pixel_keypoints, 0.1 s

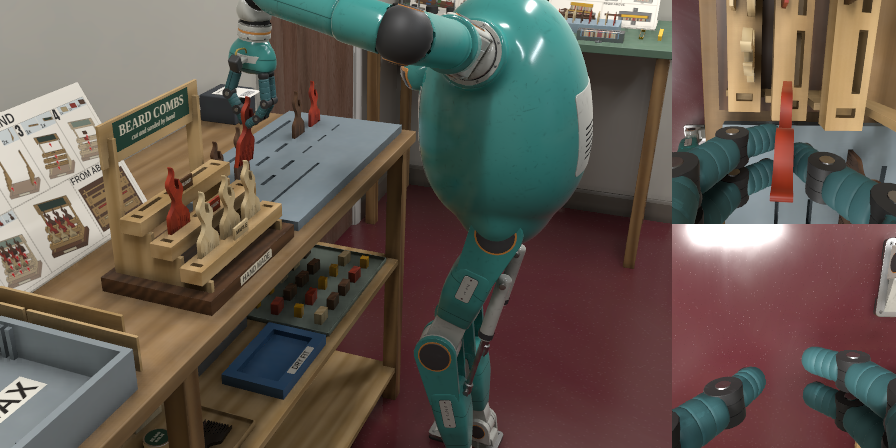R 475 58 2423, -1 89 45, -38 41 -83, 21, tips 0 -20 146, 12 18 146, -12 18 146. L -163 -198 1535, -11 90 42, -92 -26 30, 2, tips 0 10 145, 12 -9 146, -12 -9 146. Base. Camera 1586, -1 -90 -43

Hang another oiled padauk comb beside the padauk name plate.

R664473500662522502659533499t500500500i500500500m500500500 L401261473393357472400360473t500478488i500518491m500518491
